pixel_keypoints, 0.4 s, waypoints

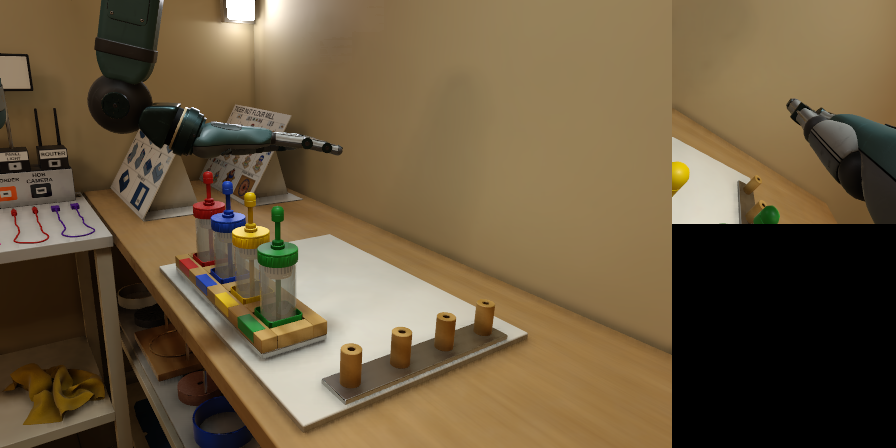R -85 -42 751, 44 82 36, 87 -49 4, 29, tips 56 104 74, 27 143 97, 4 154 102. Base. Camera 418, 2 -95 -30

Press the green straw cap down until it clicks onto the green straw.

done
